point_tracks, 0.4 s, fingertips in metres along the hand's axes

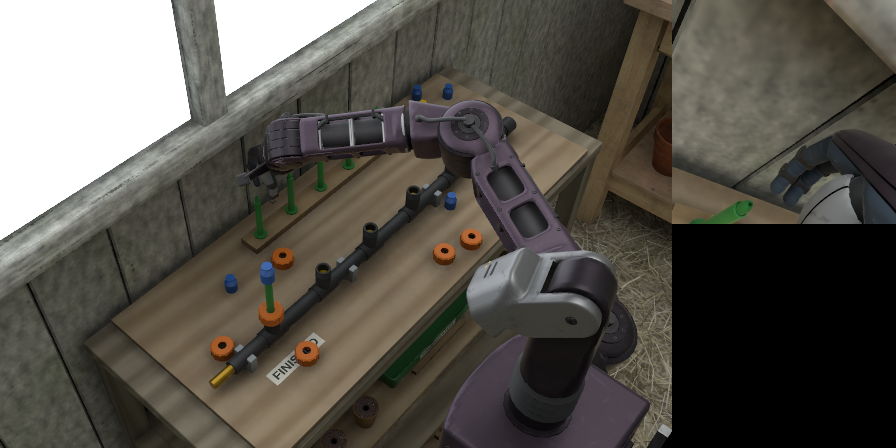R -118 -60 1333, 3 67 75, -46 -65 60, 34, tips 12 16 104, 20 63 105, 5 62 105, -8 34 55, -18 32 50. Base. Camera 1960, 1 -67 -74
0: (258.1, 134.4, 1.243)
1: (271.8, 197.5, 1.317)
2: (258.9, 177.5, 1.349)
3 thumb: (0.012, 0.016, 0.104)
4 index: (0.020, 0.063, 0.105)
5 middle: (0.005, 0.062, 0.105)
6 ring: (-0.008, 0.034, 0.055)
7 little: (-0.018, 0.032, 0.050)
base: (0.000, 0.000, 0.000)

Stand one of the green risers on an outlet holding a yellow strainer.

0: (250.6, 138.6, 1.239)
1: (262.7, 202.2, 1.312)
2: (249.2, 181.9, 1.344)
